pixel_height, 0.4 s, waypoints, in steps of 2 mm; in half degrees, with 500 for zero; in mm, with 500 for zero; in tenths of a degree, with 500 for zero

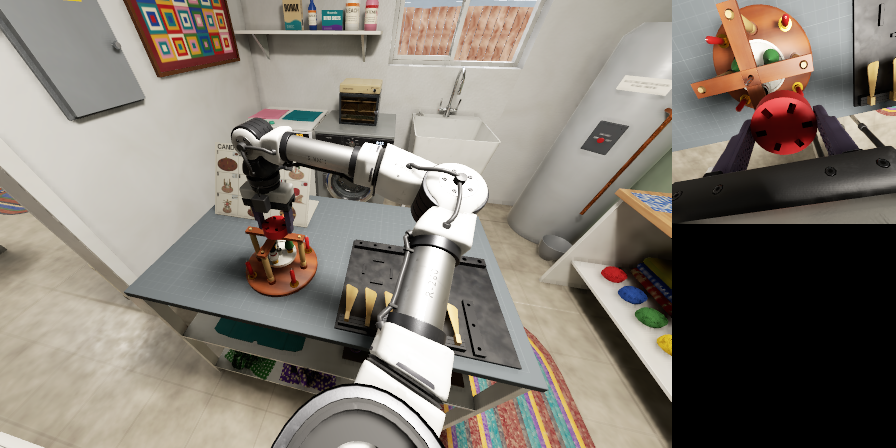R -155 386 431, 1 100 0, 98 -1 -22, 67. Base. Camera 1441, 0 66 75, 100 0 0

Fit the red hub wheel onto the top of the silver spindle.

R263224522501500501490 B500500500
